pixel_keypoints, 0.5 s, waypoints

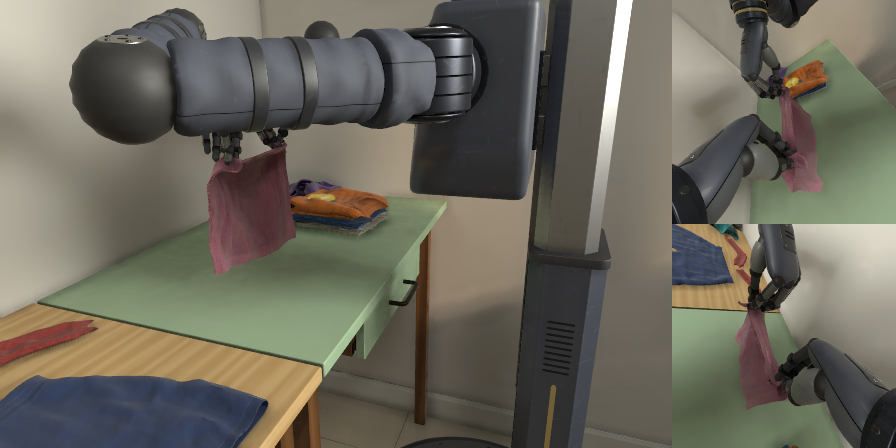R -115 -169 999, 4 95 31, -95 13 -28, 0, tips 10 50 119, 21 52 124, 2 60 126, -13 51 122, -27 52 109. L -187 -121 859, 4 95 31, -16 31 -94, 1, tips 15 -38 125, 21 -54 127, 4 -55 126, -13 -47 122, -28 -49 110. Base. Camera 1201, -4 -95 -31

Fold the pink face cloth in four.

R448273501456363502448364501t510526483i499482490m503483492r500499500l500500500 L399277494404384498408382492t507455473i498527486m501513493r500500500l500499500 B500500500
